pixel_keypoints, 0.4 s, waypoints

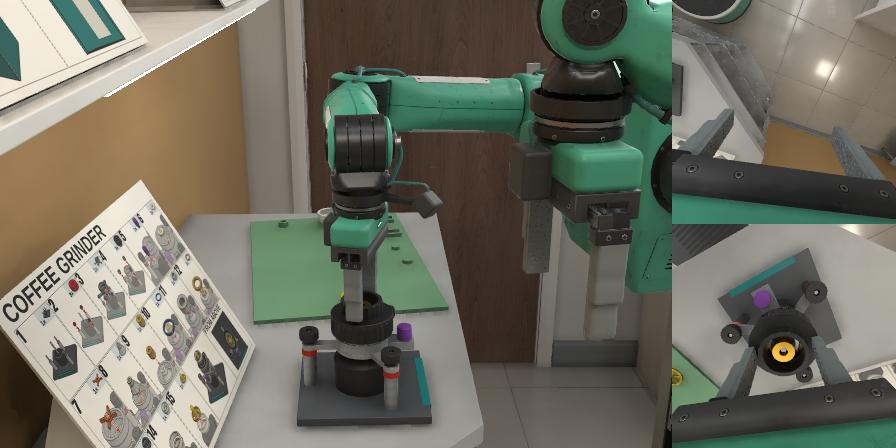R 34 99 1024, 2 94 33, -29 33 -90, 62. L 177 49 608, 3 94 34, 13 33 -93, 110. Camera 1457, -3 -94 -34

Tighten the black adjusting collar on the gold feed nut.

R523483500535605478513621523 L739366500
